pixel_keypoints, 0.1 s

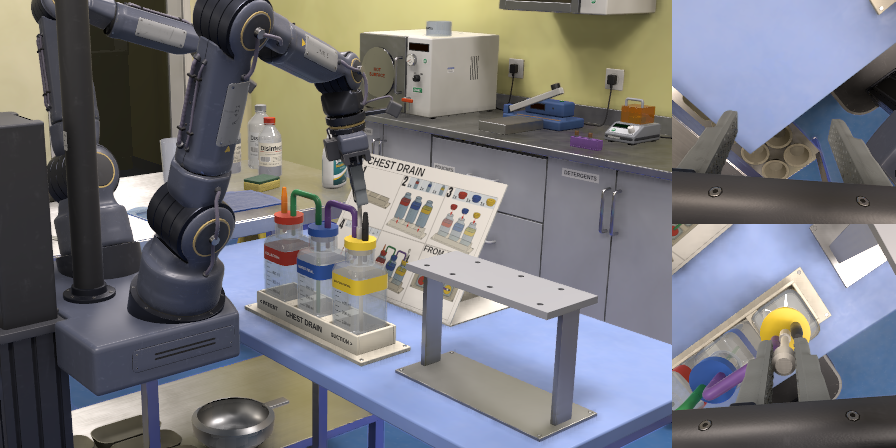R 43 -49 1708, 18 94 28, 15 26 -95, 16. L -269 -156 2070, -1 97 26, -12 25 -96, 74. Base. Camera 1534, 1 -97 -26

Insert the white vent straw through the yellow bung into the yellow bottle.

R511361500520451507526463493 L374308500 B500500500
